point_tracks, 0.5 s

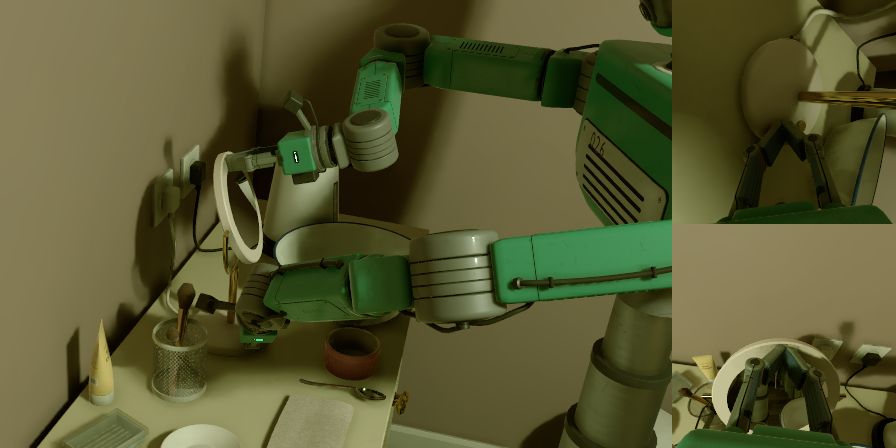R -158 -95 1272, -97 14 22, 17 -31 93, 0. L -141 179 1353, -21 35 91, -5 -93 35, 0. Camera 775, 11 -90 -42
0: (307.3, 149.2, 1.246)
1: (230.9, 162.9, 1.263)
2: (234.6, 159.8, 1.282)
10: (257.9, 313.3, 1.244)
11: (248.6, 326.0, 1.357)
12: (248.8, 338.0, 1.350)

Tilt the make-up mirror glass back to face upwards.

0: (298.7, 151.4, 1.251)
1: (222.8, 164.7, 1.269)
2: (226.7, 161.5, 1.288)
10: (259.3, 322.3, 1.250)
11: (251.7, 335.9, 1.363)
12: (252.1, 347.8, 1.355)
